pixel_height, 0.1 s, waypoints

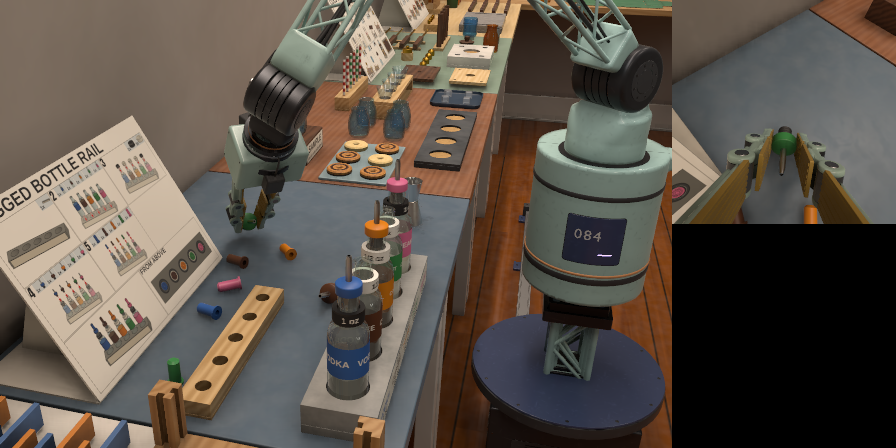R -166 612 1268, -24 83 50, 91 1 41, 32. Base. Camera 665, 0 44 90, 100 0 0

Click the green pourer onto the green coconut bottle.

R267206095480510491489 B500500500
